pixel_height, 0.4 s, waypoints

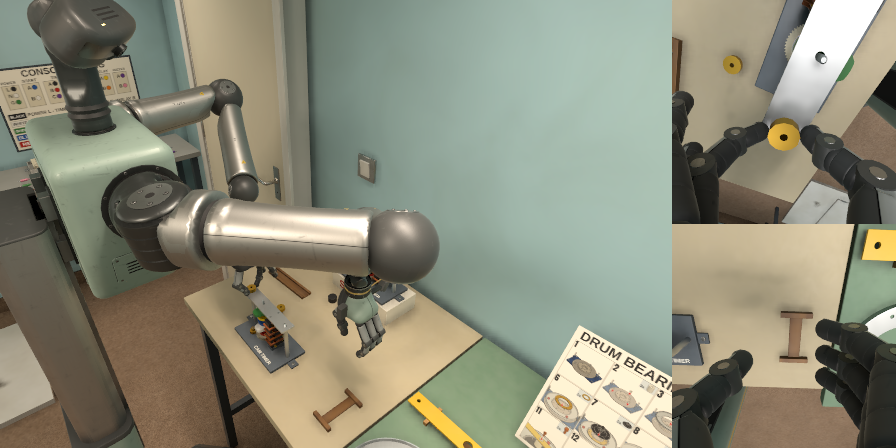R 47 750 700, -1 100 0, 71 1 -70, 51, tips 0 -35 145, 23 34 147, 0 34 147, -23 34 147. L -242 791 936, 3 100 3, -53 4 -85, 25, tips 0 22 145, 23 -78 145, 0 -20 147, -23 -77 145. Base. Camera 939, 0 53 85, 100 0 0

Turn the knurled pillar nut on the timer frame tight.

R354337188500500500501t500500500i500500500m500500500r500500500 L250285147500393500508t500504500i500489494m500495500r500489494 B500500500
